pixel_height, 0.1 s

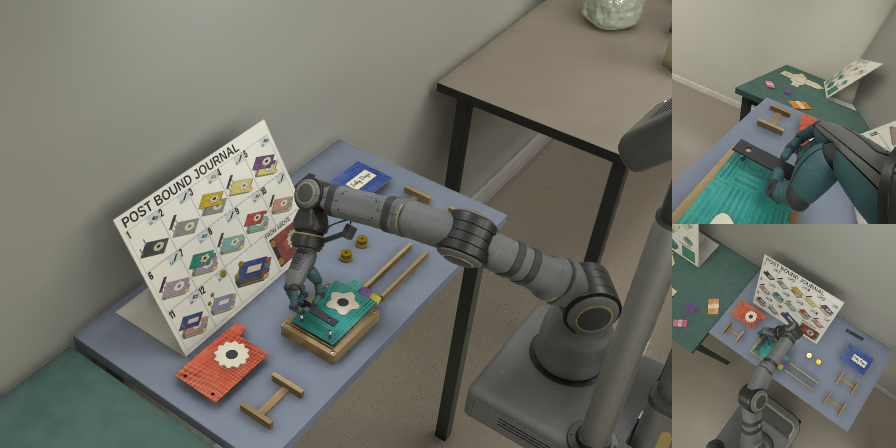R -5 1193 1163, 32 90 -29, -67 0 -74, 6, tips 15 25 90, 16 51 92, 5 38 53. Base. Camera 1264, 2 64 76, 100 -4 0

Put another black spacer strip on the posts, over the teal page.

R310317063500493500494t500504498i501495497m500500501 B500500500
